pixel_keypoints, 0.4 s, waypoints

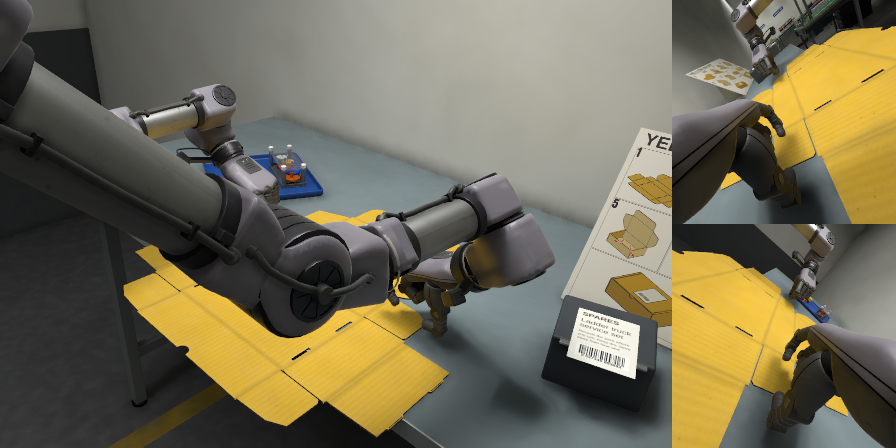R 113 138 817, -14 80 58, -59 -54 60, 29, tips 15 16 108, 24 76 110, 5 44 74, -11 40 66, -27 38 59. L -153 9 1041, 11 92 37, -80 -14 58, 29, tips 15 -16 109, 24 -77 110, 5 -44 75, -11 -40 66, -27 -37 59. Base. Camera 1317, 4 -88 -47

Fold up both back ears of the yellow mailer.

R591558507584666505560632508t499500500i500500500m500500500r500500500l500500500 L409429502410515504430521500t500500500i500500500m500500500r500500500l500500500 B500500500
